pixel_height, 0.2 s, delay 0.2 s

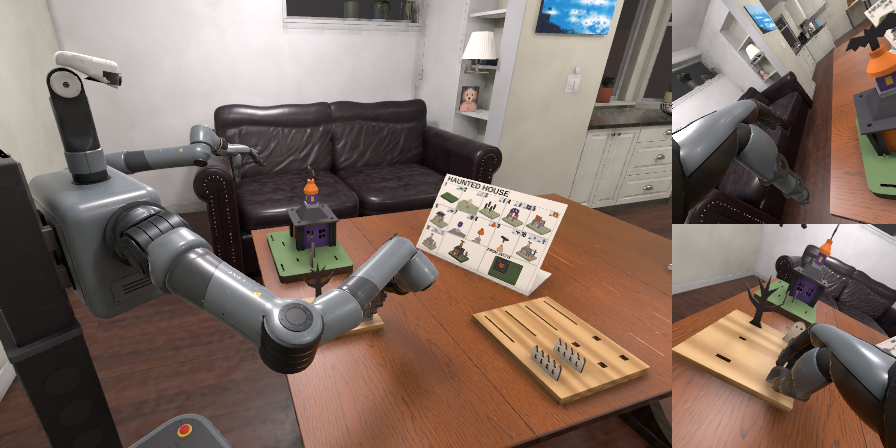R 87 609 795, -26 96 2, -30 -10 95, 16, tips 17 31 124, 25 63 125, 6 63 125, -13 40 67. L -320 400 1340, 23 94 25, -63 34 -69, 96, tips 17 13 122, 29 -106 123, 6 -107 125, -18 -107 121. Base. Camera 673, 0 42 91, 100 -1 0

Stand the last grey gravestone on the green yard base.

R366307064500500500490t500505500i500495500m500494500r500500501 L249170272 B500500500
